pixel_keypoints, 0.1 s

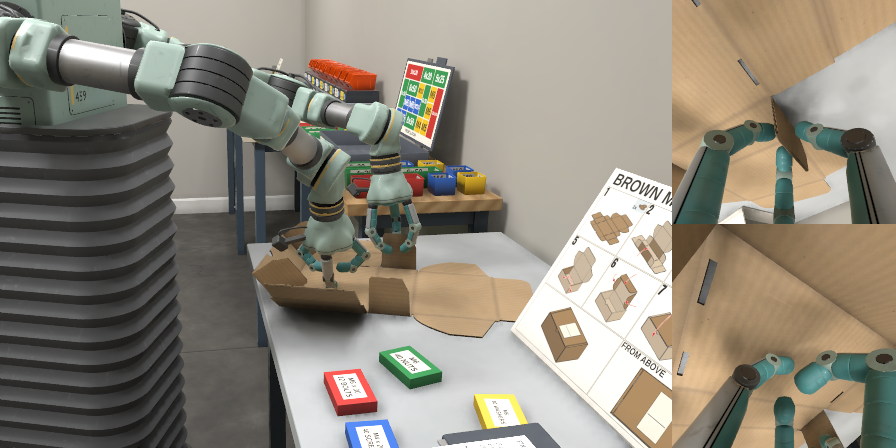R -6 110 1242, 6 86 51, 14 -51 85, 12, tips 0 4 143, 17 10 108, -16 10 108. L 119 44 1341, 14 97 19, 17 -21 96, 22, tips 0 22 145, 15 -9 144, -15 -9 144. Base. Camera 478, 2 -96 -29

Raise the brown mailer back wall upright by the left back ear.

R490519502492615493497590508t500462514i500500500m500500500 L551450502561533506558544498t500503502i506497502m494497502 B500500500
